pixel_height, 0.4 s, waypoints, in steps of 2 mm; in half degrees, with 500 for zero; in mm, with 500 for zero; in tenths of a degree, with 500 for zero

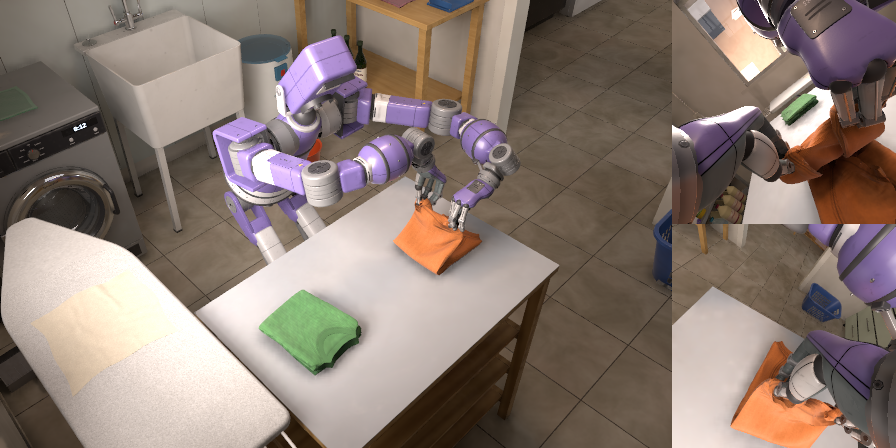R 213 1142 1360, -24 95 -22, 80 32 51, 1, tips 15 36 125, 20 52 126, 2 52 125, -13 47 122. L 292 1143 1256, -26 93 -25, 73 36 59, 4, tips 15 -34 124, 21 -54 127, 7 -53 127, -13 -47 121. Base. Camera 2102, -2 67 74, 100 3 0

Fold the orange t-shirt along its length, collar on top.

R429202466497500504499t505538481i499479490m503489495r501500500 L461225465496500504496t504463482i498526487m498515492r500500500
